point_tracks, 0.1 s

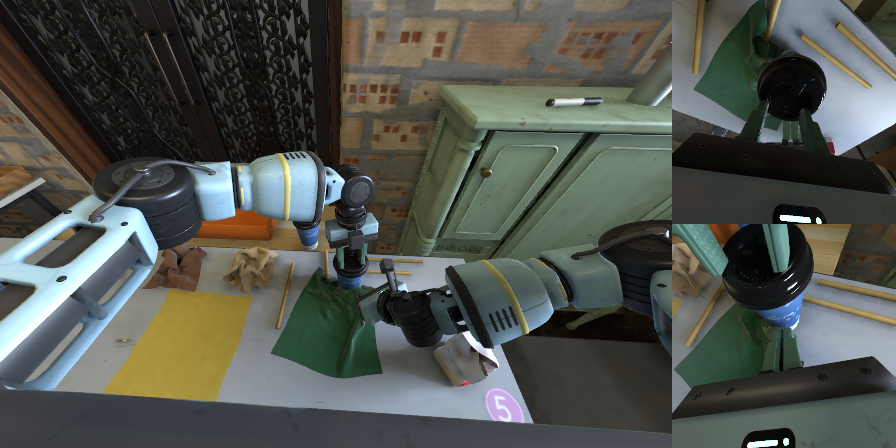R 72 177 592, -35 5 94, 87 -35 34, 2. L 39 92 563, 4 81 59, 97 -18 17, 44. Base. Head 3 45. Camera 628, 0 -71 -71
0: (388.0, 302.8, 0.479)
1: (358.7, 291.7, 0.588)
2: (365.7, 288.0, 0.596)
10: (350.2, 220.7, 0.493)
11: (362.4, 257.1, 0.569)
12: (338.1, 262.3, 0.558)
base: (0.000, 0.000, 0.000)
head: (0.054, 0.786)

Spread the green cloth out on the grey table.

0: (388.6, 302.6, 0.477)
1: (359.4, 291.0, 0.586)
2: (365.9, 287.6, 0.593)
10: (349.2, 224.7, 0.501)
11: (361.1, 260.2, 0.577)
12: (337.2, 265.4, 0.565)
